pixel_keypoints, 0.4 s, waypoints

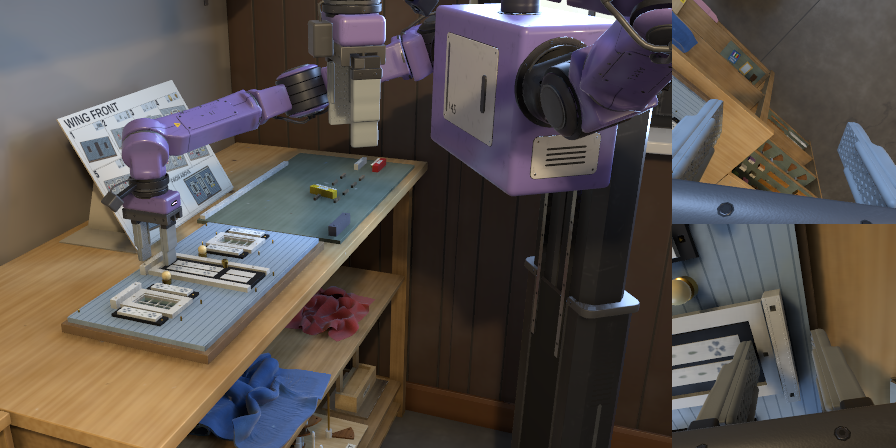R -329 56 1353, 1 93 38, -93 -13 35, 44. L 18 -114 835, 1 93 37, 24 36 -90, 94. Base. Camera 600, -1 -93 -37

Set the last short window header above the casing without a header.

R328425515348519515319512514 L515187500 B500500500
